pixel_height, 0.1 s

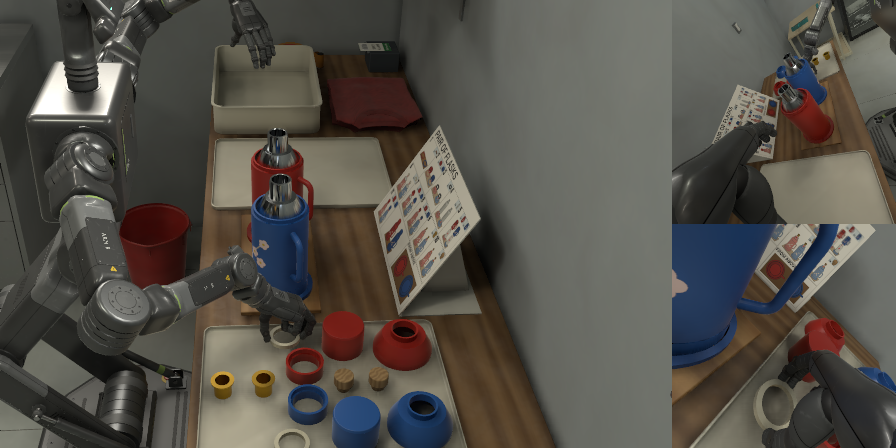R -61 1150 1254, 1 100 0, 96 -1 26, 59, tips 15 8 124, 24 82 126, 6 82 125, -9 40 58, -21 40 53. L -200 810 1921, 0 100 0, -51 0 86, 96, tips 15 30 112, 21 -123 113, 4 -123 114, -12 -124 110, -29 -119 90. Base. Camera 1181, 2 57 82, 100 -4 0

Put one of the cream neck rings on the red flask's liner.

R285314077500500500485t501513500i500495500m500494499r499501499l500501499 L244056371t500501500i500500500m500500500r500500500l500499499 B500500500
